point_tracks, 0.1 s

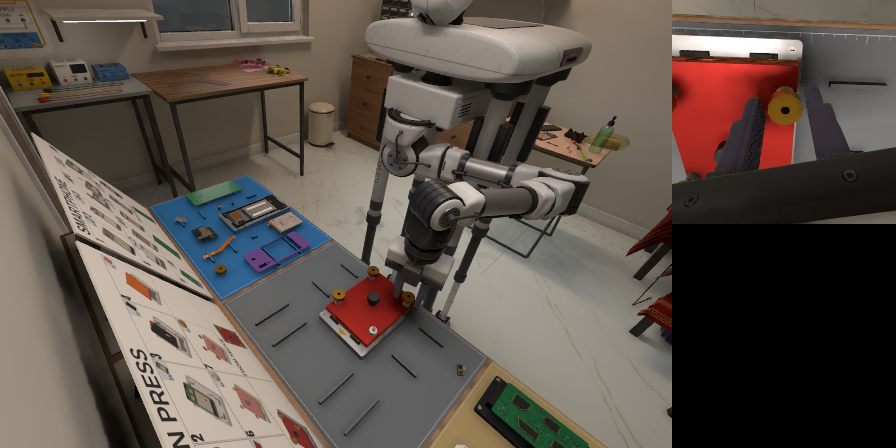R 147 145 639, -6 78 62, 85 36 -39, 33. Base. Camera 556, 7 -79 -61
0: (420.6, 251.6, 0.565)
1: (395.4, 289.0, 0.649)
2: (419.8, 300.8, 0.629)
base: (0.000, 0.000, 0.000)

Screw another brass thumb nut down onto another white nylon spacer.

0: (421.6, 251.4, 0.564)
1: (395.1, 293.8, 0.638)
2: (421.2, 295.9, 0.638)
